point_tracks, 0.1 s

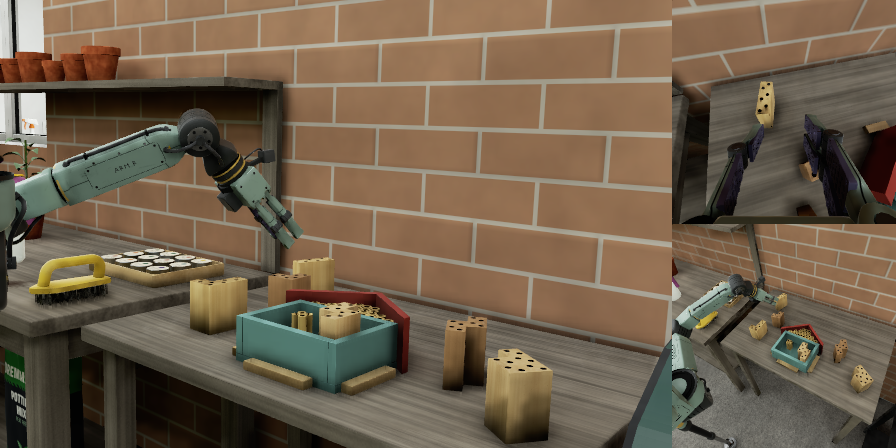R -102 14 1335, 53 69 49, 57 13 -81, 51. Base. Camera 360, 3 -99 -14
0: (241.6, 184.5, 1.277)
1: (270.5, 228.0, 1.364)
2: (290.0, 233.2, 1.307)
base: (0.000, 0.000, 0.000)

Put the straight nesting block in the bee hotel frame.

0: (241.9, 190.5, 1.317)
1: (271.4, 231.4, 1.405)
2: (289.8, 236.8, 1.347)
